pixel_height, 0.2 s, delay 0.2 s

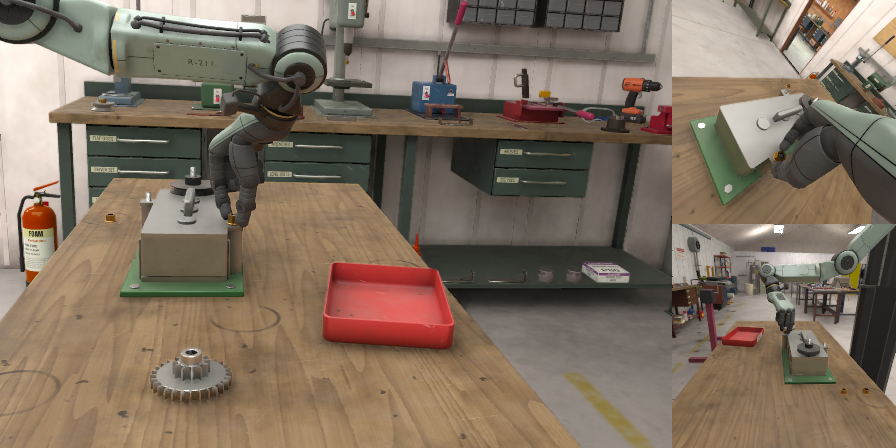R -138 260 990, 0 100 0, -62 0 78, 12, tips 19 35 148, 21 78 150, 8 54 79, -14 49 71. Base. Camera 364, 1 26 96, 100 -6 0

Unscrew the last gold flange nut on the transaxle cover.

R234211104500580500501t500499500i499500500m499499509r500499507 B500500500
